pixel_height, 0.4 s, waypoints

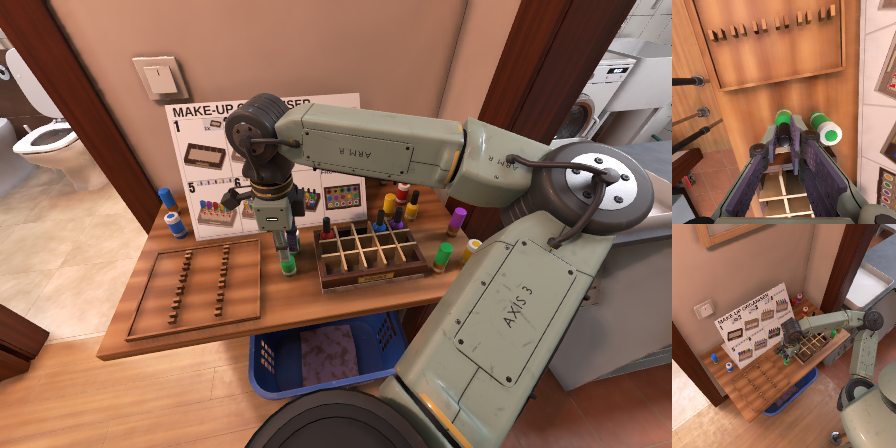R -98 398 339, 0 100 0, -2 0 100, 15. Base. Camera 476, 0 70 72, 100 0 0

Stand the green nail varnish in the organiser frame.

R285246089500500500493 B500500500
